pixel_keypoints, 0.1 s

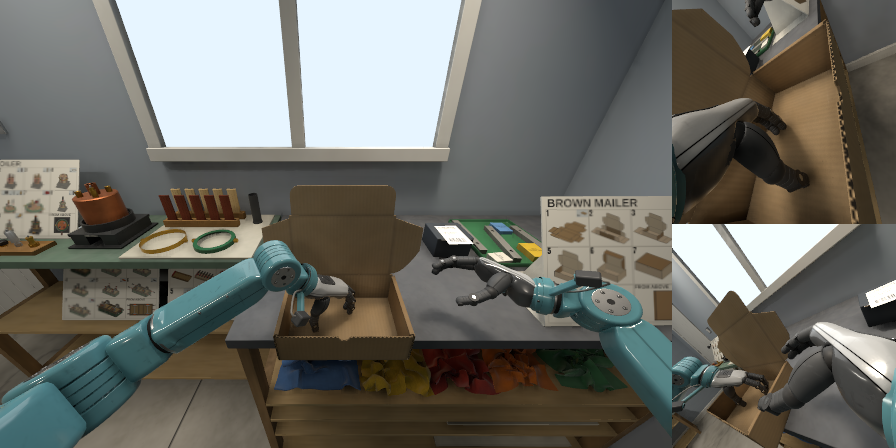R 230 118 453, -97 23 2, -10 -49 86, 76, tips 15 1 124, 21 92 125, 4 93 125. L -8 219 525, 0 87 49, -83 28 -49, 77, tips 14 -1 124, 21 -92 125, 4 -93 125. Base. Head 0 29. Camera 1260, 0 -88 -48

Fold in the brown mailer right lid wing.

R660558570615589575595544575t500500500i500500500 L494589516476662507512630515t505503499i500500500m499496501 B500500500
